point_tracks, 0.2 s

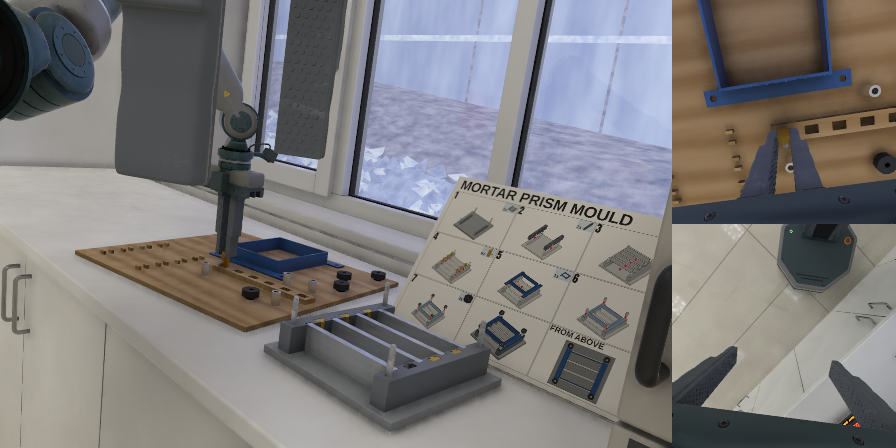R -32 -35 230, -13 97 19, 21 -16 96, 128. L -221 51 1206, -13 97 20, 78 22 -58, 17. Base. Camera 361, 13 -97 -19
0: (288.7, -213.8, 0.207)
1: (156.2, 136.2, 0.159)
2: (303.4, 131.0, 0.301)
10: (231.1, 190.0, 1.182)
11: (231.7, 250.7, 1.195)
12: (219.4, 246.2, 1.217)
base: (0.000, 0.000, 0.000)

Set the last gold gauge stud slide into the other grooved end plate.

0: (288.9, -213.7, 0.207)
1: (157.0, 136.8, 0.159)
2: (303.8, 131.0, 0.301)
10: (232.6, 180.9, 1.178)
11: (230.2, 240.9, 1.195)
12: (223.5, 238.6, 1.207)
